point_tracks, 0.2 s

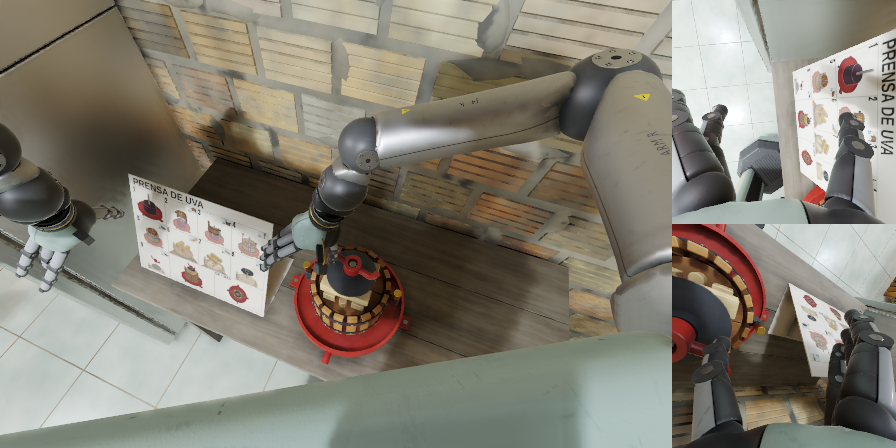R -76 70 658, -37 55 75, -91 -9 -39, 126, tips 0 -75 145, 23 74 146, 0 74 147, -23 70 150. L -499 32 619, -36 31 88, 51 -72 47, 126, tips 0 76 145, 23 -102 129, 0 -74 146, -23 -101 130. Base. Camera 870, 0 -54 -84
0: (317.9, 225.3, 0.568)
1: (330.8, 257.7, 0.687)
2: (264.4, 254.7, 0.629)
3: (0.000, -0.075, 0.145)
4: (0.023, 0.074, 0.146)
5: (0.000, 0.074, 0.147)
6: (-0.023, 0.070, 0.150)
10: (59.9, 219.4, 0.514)
11: (115.7, 213.1, 0.654)
12: (50.1, 267.6, 0.585)
13: (0.000, 0.076, 0.145)
14: (0.023, -0.102, 0.129)
15: (0.000, -0.074, 0.146)
16: (-0.023, -0.101, 0.130)
base: (0.000, 0.000, 0.000)

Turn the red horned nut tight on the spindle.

0: (332.9, 212.6, 0.585)
1: (342.7, 246.2, 0.703)
2: (279.1, 242.3, 0.645)
4: (0.023, 0.075, 0.146)
5: (0.000, 0.074, 0.146)
6: (-0.023, 0.075, 0.147)
10: (60.4, 219.2, 0.514)
11: (116.1, 212.9, 0.653)
12: (50.4, 267.4, 0.585)
15: (0.000, -0.074, 0.147)
16: (-0.023, -0.102, 0.129)
